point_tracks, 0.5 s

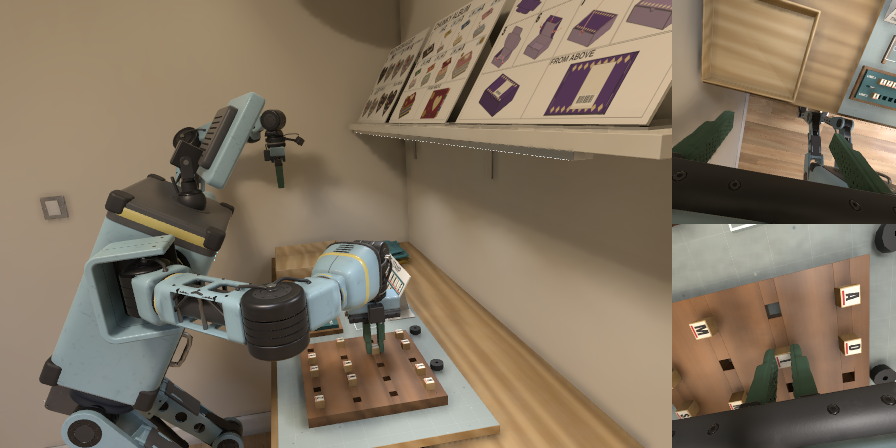R 86 270 954, 8 97 24, 99 -11 13, 16. L -191 -144 1482, 8 97 24, 16 23 -96, 110. Base. Camera 554, -8 -97 -24
0: (370.7, 294.9, 0.924)
1: (365.8, 346.3, 0.951)
2: (381.6, 343.9, 0.956)
10: (275.6, 146.0, 1.453)
11: (280.2, 183.8, 1.419)
12: (278.9, 178.8, 1.544)
base: (0.000, 0.000, 0.000)

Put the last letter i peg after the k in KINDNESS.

0: (370.0, 284.5, 0.919)
1: (368.6, 335.9, 0.947)
2: (377.5, 334.7, 0.949)
